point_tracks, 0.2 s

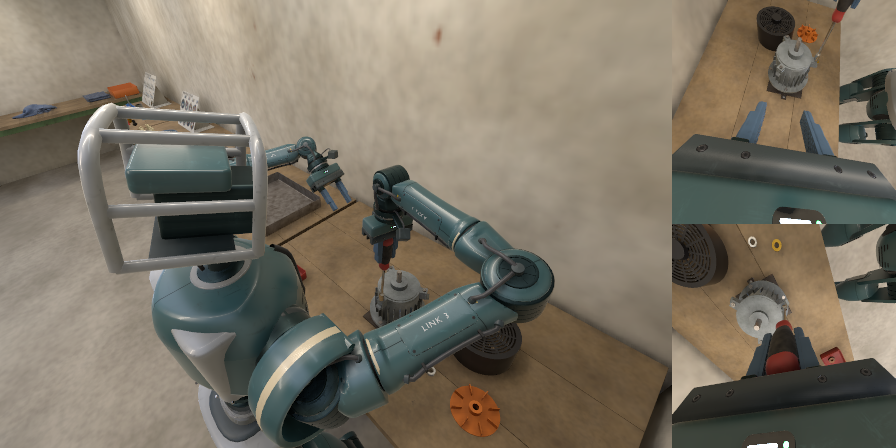R 123 77 762, 4 79 61, -90 29 -33, 29. L 16 -68 977, 53 85 -2, -76 46 -46, 48. Base. Camera 869, -10 -79 -61
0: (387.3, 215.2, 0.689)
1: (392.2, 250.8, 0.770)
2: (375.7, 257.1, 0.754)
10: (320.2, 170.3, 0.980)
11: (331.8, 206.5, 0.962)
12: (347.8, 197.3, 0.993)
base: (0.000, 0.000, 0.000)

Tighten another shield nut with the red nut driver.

0: (388.1, 215.8, 0.689)
1: (388.0, 253.4, 0.765)
2: (380.8, 255.5, 0.759)
10: (320.3, 170.3, 0.980)
11: (331.9, 206.5, 0.962)
12: (347.9, 197.3, 0.993)
